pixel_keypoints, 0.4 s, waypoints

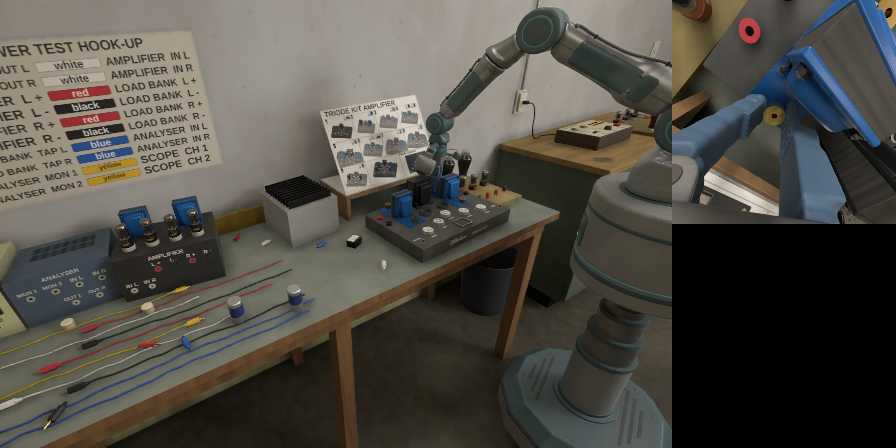R 374 -133 1291, 3 90 44, -48 40 -78, 24. Base. Camera 589, -7 -87 -49

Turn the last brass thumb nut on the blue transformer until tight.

R599401502597445495590447514 B500500500
